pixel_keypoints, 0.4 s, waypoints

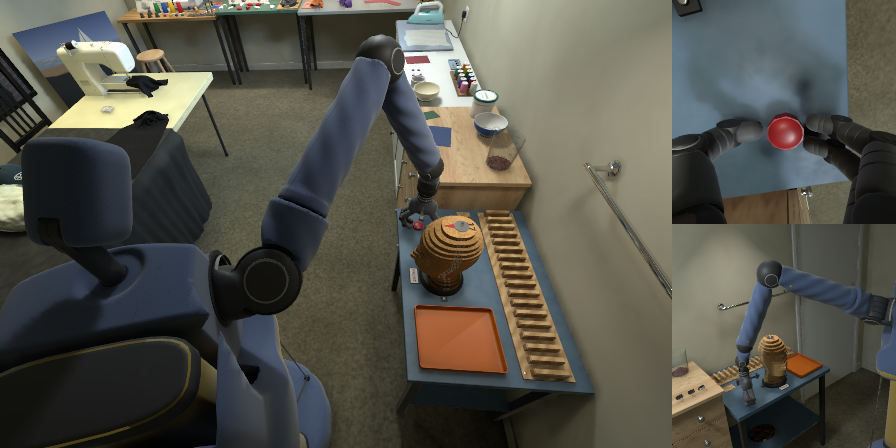R 356 13 1344, 6 64 77, -94 -23 26, 49, tips 0 -37 160, 15 35 161, -15 35 161. Base. Camera 1060, -5 -64 -77

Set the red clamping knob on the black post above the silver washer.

R585475500587505501574500499t500507499i500494499m500493499 B500500500
